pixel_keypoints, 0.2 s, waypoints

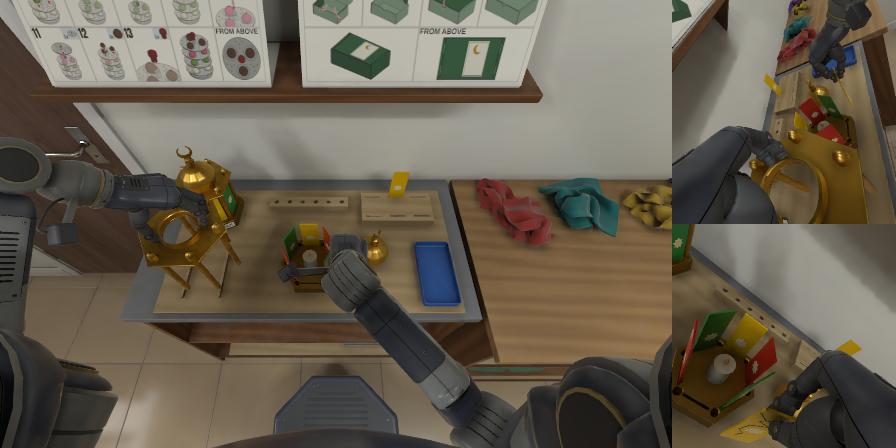R 8 96 680, -1 52 85, 2 -85 52, 0, tips 14 37 125, 23 48 125, 7 53 125, -10 43 56, -22 42 51. L -298 6 568, 0 54 84, -87 42 -27, 72, tips 16 -3 124, 24 -91 125, 6 -91 125, -10 -43 56, -22 -42 51. Base. Head 0 57. Camera 819, 0 -54 -84

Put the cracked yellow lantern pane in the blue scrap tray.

R529510533525562516525550518t503509497i500498499m500497498r500500501l501499500 L309440499322515503363489496t501462495i498519499m500519497r500501500l500500500 B500500500
